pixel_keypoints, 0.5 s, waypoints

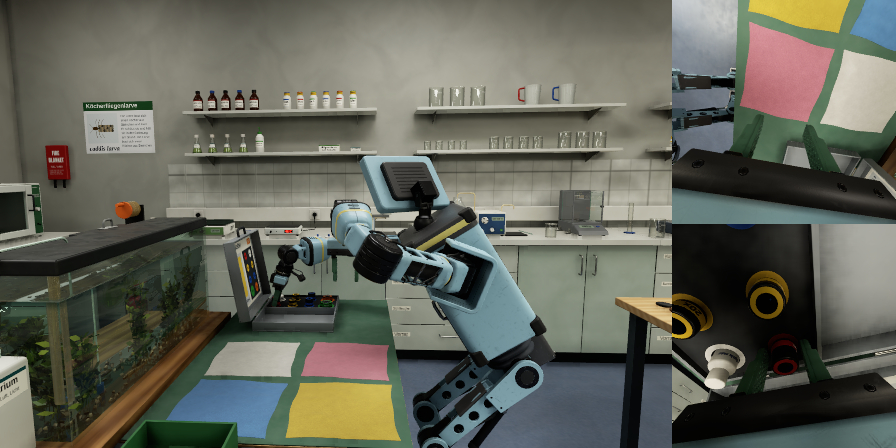R -252 326 1806, -25 96 11, -6 10 -99, 44. L 31 166 1343, 0 99 12, -100 -1 9, 55. Base. Camera 579, -1 -99 -12

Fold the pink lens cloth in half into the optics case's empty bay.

R450556493445593493442599493 L509524484 B500500500
